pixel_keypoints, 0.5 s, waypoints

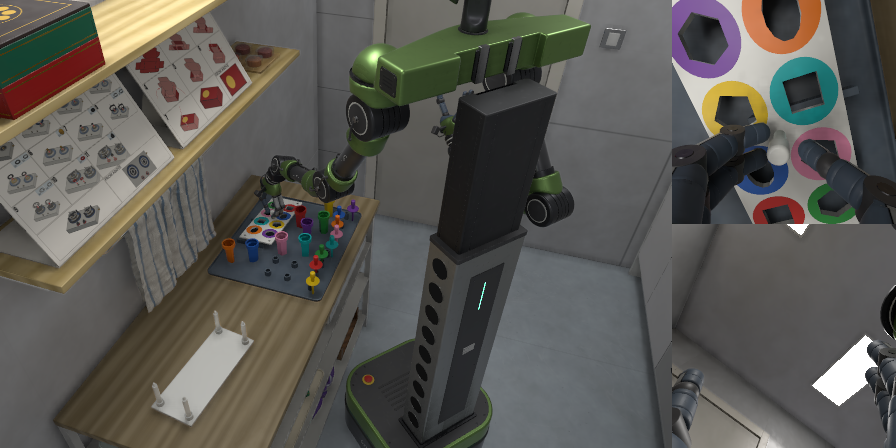R 369 -423 1749, -8 -87 -49, 49 39 -78, 126, tips 0 -75 146, 12 74 147, -12 74 147. L -247 -46 2112, -4 84 55, -76 -39 53, 23, tips 0 20 145, 12 -20 146, -12 -20 146. Base. Camera 2122, 1 -78 -63

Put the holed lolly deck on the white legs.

R614354501600293500630307501t500500500i500500500m500500500 L434440500432478499438483502t500494501i500505501m500505500 B500500500
